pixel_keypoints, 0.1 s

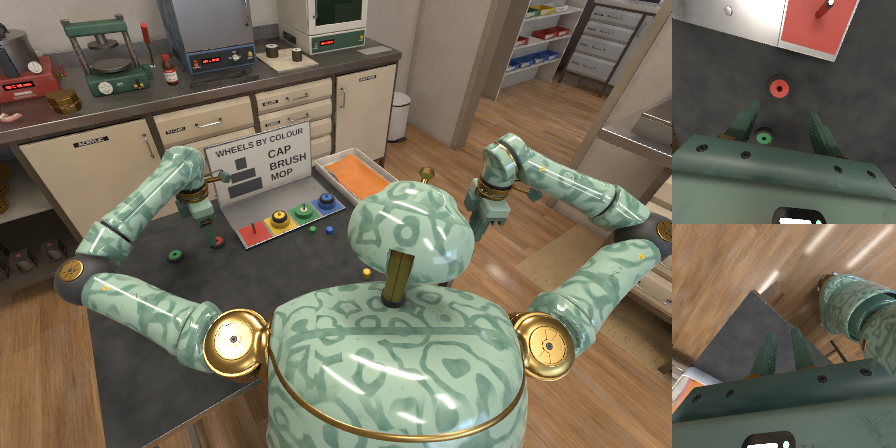R 333 19 811, -2 73 69, 2 69 -73, 22. L -337 20 879, -2 73 69, 55 58 -60, 66. Base. Camera 691, 2 -73 -68

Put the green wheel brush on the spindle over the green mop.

R653452500634501500639520500 L339464489357533489348504490 B500500500
